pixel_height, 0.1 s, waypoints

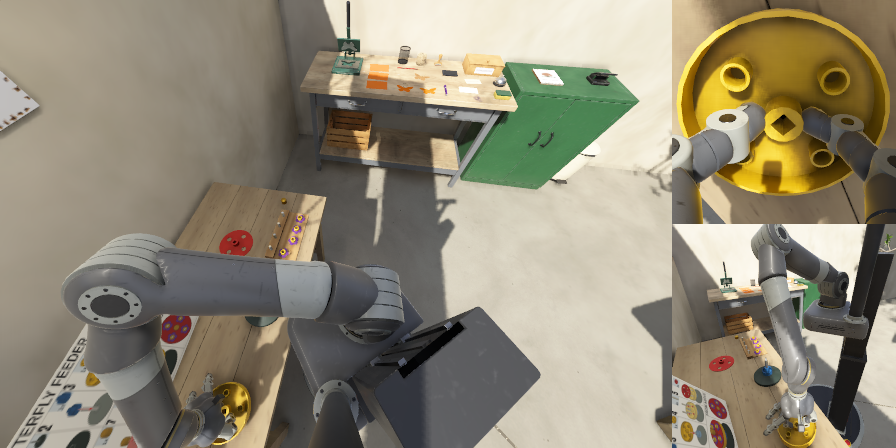R -348 897 -121, 0 100 0, -81 0 59, 23, tips 0 -25 175, 30 112 167, 0 22 177, -30 111 168. Base. Camera 942, 0 84 53, 100 0 0

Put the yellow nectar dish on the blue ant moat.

R225386098500501500486t500521492i500487508m500470486r500488507 B500500500
